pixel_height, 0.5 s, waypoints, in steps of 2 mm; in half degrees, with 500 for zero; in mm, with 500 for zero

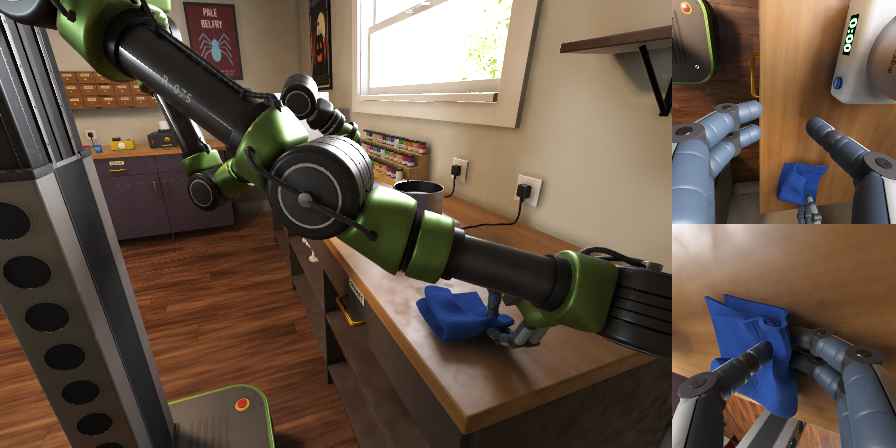R 263 362 430, -10 86 49, 16 50 -85, 10, tips 0 -16 145, 12 12 145, -12 10 146. L 29 208 733, 17 98 5, 94 -18 29, 38, tips 0 28 145, 12 -27 147, -12 -27 146. Camera 1257, -1 38 93, 100 2 0

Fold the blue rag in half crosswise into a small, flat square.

R502331445500511499491t500507498i500496499m500495498 L349188524500500500501t500501500i500499500m500500500
